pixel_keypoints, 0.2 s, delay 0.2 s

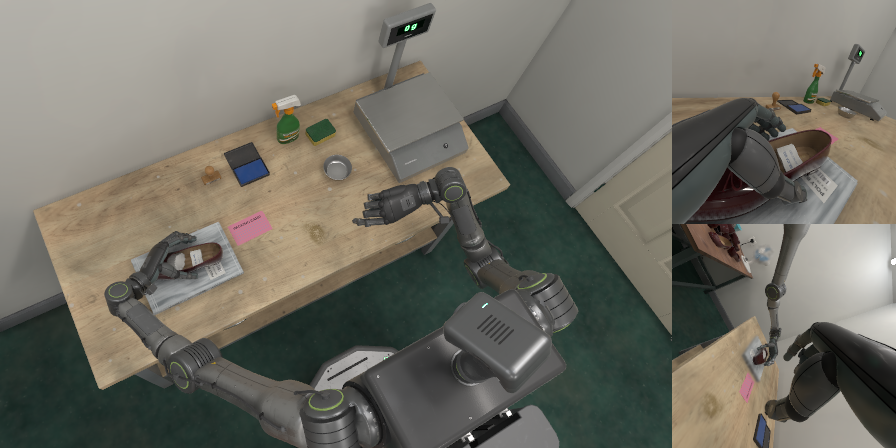R 89 -28 1461, -71 6 71, -62 42 -66, 49, tips 17 9 148, 18 101 149, 8 52 88, -12 48 78, -25 47 71. L -442 101 1575, 69 4 72, 13 98 -18, 95, tips 18 3 148, 25 -111 149, 5 -110 149, -15 -111 145, -33 -112 128. Camera 1584, 10 -39 -91

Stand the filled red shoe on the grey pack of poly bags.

R563479500t500501499m500500500r500500499l500500500 L317545489356570490354519489t500497500i499500500m500500500r500499500l500499500
